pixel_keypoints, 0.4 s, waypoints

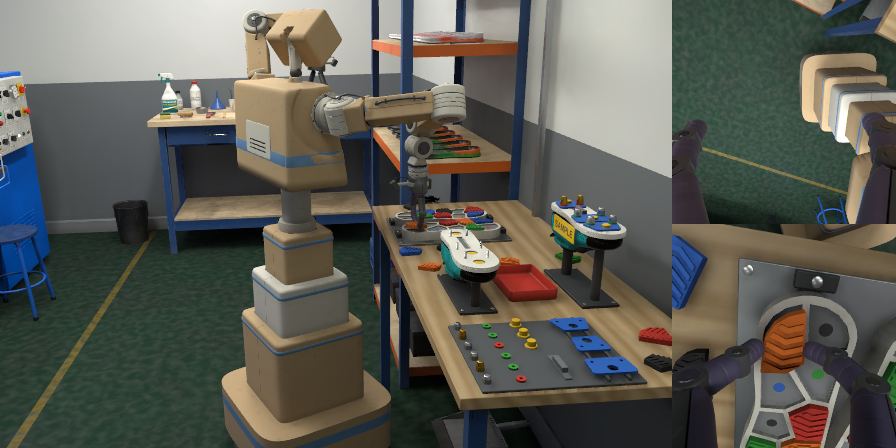R 251 -7 1974, 2 95 30, -17 -30 94, 31, tips 0 -24 146, 0 23 146. L -70 -489 2456, 2 95 30, 49 25 -84, 126, tips 0 75 146, 0 -74 147. Base. Camera 649, -2 -95 -30

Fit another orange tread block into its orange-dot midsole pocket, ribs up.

R580441500582500503578496496t500508498i500488496 L480261500 B500500500
